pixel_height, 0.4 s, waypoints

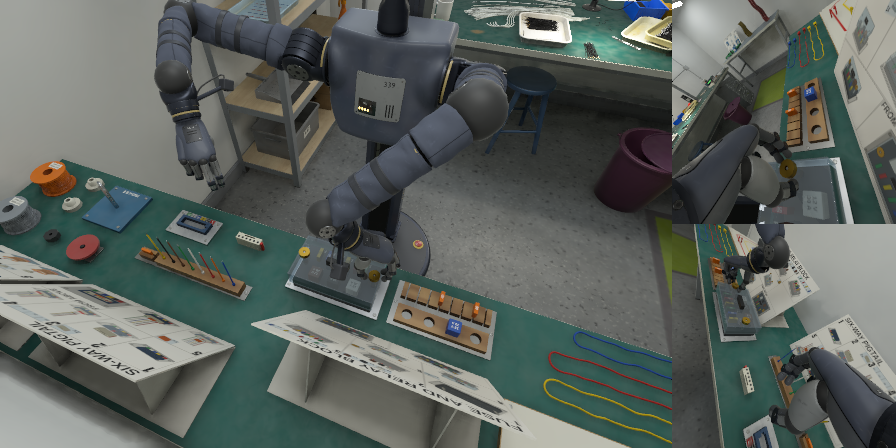R -294 585 602, 0 100 -1, 36 -1 -93, 36, tips 15 21 124, 23 72 125, 7 73 126, -10 40 66, -21 39 59. L 77 705 404, 0 100 0, -100 0 -7, 30, tips 15 -24 125, 24 -69 126, 6 -69 125, -10 -41 66, -21 -39 59. Base. Camera 796, -1 79 62, 100 2 0

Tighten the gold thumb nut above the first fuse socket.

R214176211500500500501t500500500i501501500r500500500l500500500 L374273090500506500475t501484496i500510498m500510498r500500499l500500499 B500500500
